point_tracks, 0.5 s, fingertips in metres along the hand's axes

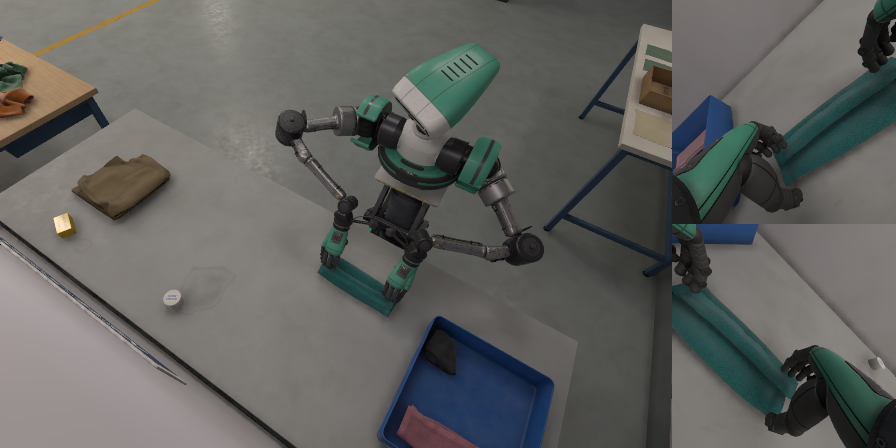R 7 121 1251, -2 50 87, -41 79 -46, 62, tips 15 8 124, 21 85 125, 4 85 125, -13 86 121, -27 88 110. L 196 216 1194, 0 51 86, 59 -69 42, 62, tips 15 -8 124, 21 -85 125, 4 -86 125, -13 -86 121, -27 -86 110. Base. Camera 1161, 5 -57 -82
0: (337.7, 241.2, 1.147)
1: (341.4, 246.9, 1.270)
2: (332.1, 265.7, 1.232)
3 thumb: (0.015, 0.008, 0.124)
4 index: (0.021, 0.085, 0.125)
5 middle: (0.004, 0.085, 0.125)
6 ring: (-0.013, 0.086, 0.121)
7 little: (-0.027, 0.088, 0.110)
10: (396.6, 271.4, 1.091)
11: (397.3, 276.0, 1.211)
12: (385.0, 294.2, 1.177)
13 thumb: (0.015, -0.008, 0.124)
14 index: (0.021, -0.085, 0.125)
15 middle: (0.004, -0.086, 0.125)
16 ring: (-0.013, -0.086, 0.121)
17 little: (-0.027, -0.086, 0.110)
base: (0.000, 0.000, 0.000)

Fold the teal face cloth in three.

0: (336.2, 244.7, 1.140)
1: (339.5, 251.2, 1.260)
2: (331.7, 267.3, 1.228)
3 thumb: (0.015, 0.016, 0.124)
4 index: (0.021, 0.079, 0.125)
5 middle: (0.004, 0.079, 0.125)
6 ring: (-0.013, 0.079, 0.121)
7 little: (-0.027, 0.082, 0.109)
10: (393.7, 275.4, 1.085)
11: (393.9, 280.7, 1.202)
12: (383.4, 296.3, 1.174)
13 thumb: (0.015, -0.016, 0.124)
14 index: (0.021, -0.078, 0.125)
15 middle: (0.004, -0.079, 0.125)
16 ring: (-0.013, -0.078, 0.121)
17 little: (-0.028, -0.085, 0.109)
